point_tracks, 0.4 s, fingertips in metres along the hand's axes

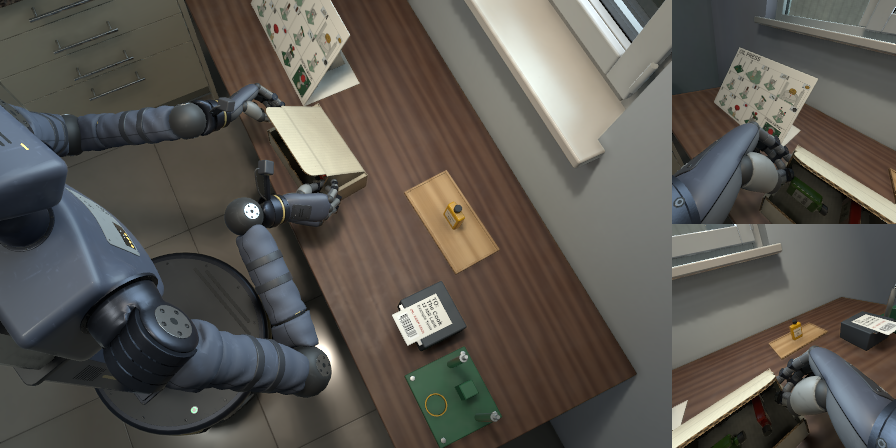R -24 -85 1244, 25 -46 85, 95 31 -11, 4, tips 13 39 125, 23 63 127, 4 55 125, -13 59 121, -28 52 109. L -126 -244 1297, 74 32 59, -17 94 -30, 4, tips 13 -37 125, 21 -60 127, 5 -53 125, -13 -56 121, -28 -51 109. Camera 1976, 0 -32 -95
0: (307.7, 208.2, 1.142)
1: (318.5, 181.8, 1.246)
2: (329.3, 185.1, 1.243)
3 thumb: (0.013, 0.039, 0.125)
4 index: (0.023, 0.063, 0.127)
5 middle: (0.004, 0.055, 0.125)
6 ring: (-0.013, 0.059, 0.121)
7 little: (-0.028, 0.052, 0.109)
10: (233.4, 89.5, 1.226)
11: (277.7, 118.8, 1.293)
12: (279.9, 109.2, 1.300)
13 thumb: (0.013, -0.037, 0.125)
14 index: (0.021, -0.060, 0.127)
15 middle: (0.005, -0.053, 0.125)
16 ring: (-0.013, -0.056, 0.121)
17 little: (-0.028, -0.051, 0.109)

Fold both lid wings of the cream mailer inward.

0: (308.5, 215.5, 1.169)
1: (315.8, 187.8, 1.272)
2: (324.8, 189.7, 1.271)
3 thumb: (0.015, 0.052, 0.121)
4 index: (0.021, 0.044, 0.122)
5 middle: (0.004, 0.053, 0.124)
7 little: (-0.027, 0.052, 0.109)
10: (233.7, 95.4, 1.257)
11: (276.1, 126.4, 1.320)
12: (278.7, 118.9, 1.326)
13 thumb: (0.015, -0.050, 0.120)
14 index: (0.020, -0.042, 0.121)
15 middle: (0.005, -0.051, 0.124)
